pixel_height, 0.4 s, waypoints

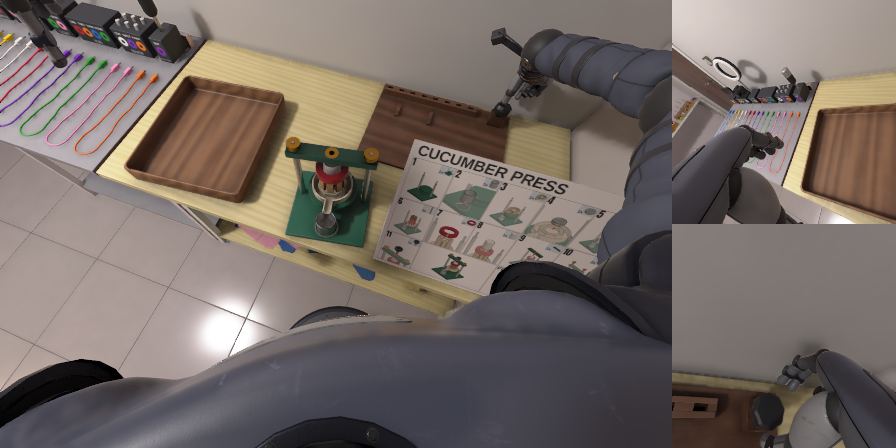R 479 562 625, -1 100 0, 73 0 68, 57, tips 15 11 124, 24 83 125, 6 83 125, -10 40 66, -21 39 60. L -368 225 375, 0 100 1, 46 1 -89, 96, tips 15 12 123, 21 -106 124, 4 -106 125, -13 -107 122, -28 -104 102. Base. Head -12 66. Camera 656, 0 91 41, 100 0 0

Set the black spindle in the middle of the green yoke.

R503106067500499499501t500500500i500500500m500500500r500500500l500500500 L050028430 B500500500
